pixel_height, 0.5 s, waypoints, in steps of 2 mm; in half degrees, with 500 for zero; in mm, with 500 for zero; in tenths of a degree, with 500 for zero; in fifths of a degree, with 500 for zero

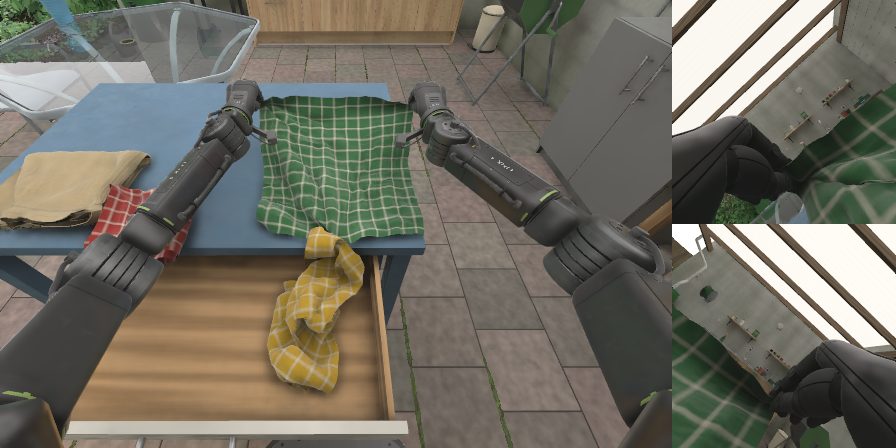R 182 351 662, -5 60 80, -4 -80 60, 0, tips 12 39 105, 18 44 106, 4 38 105, -10 39 103, -23 40 92. L -184 351 672, 4 60 80, -3 80 -60, 0, tips 10 -37 105, 19 -41 105, 3 -43 106, -10 -38 102, -23 -40 92. Base. Head 0 50. Camera 1263, 0 77 64, 100 0 0

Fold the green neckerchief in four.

R412102456500500500500t502516493i498488495m500496498r500500500l500500500 L258100456500500500500t504485493i497510495m500506497r500499500l500498500 E499500
